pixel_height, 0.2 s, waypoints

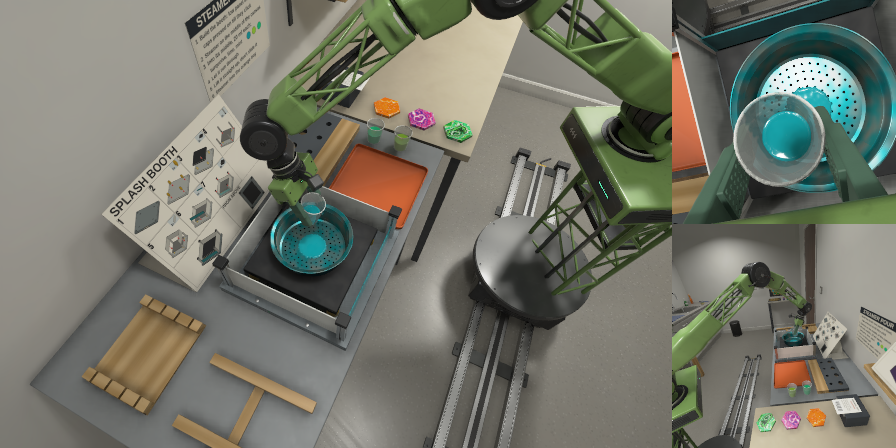R -38 748 502, 36 92 -17, -43 0 -90, 53. Base. Camera 938, 1 84 54, 100 -2 0

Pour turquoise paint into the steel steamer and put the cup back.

R355176200501500501491 B500500500
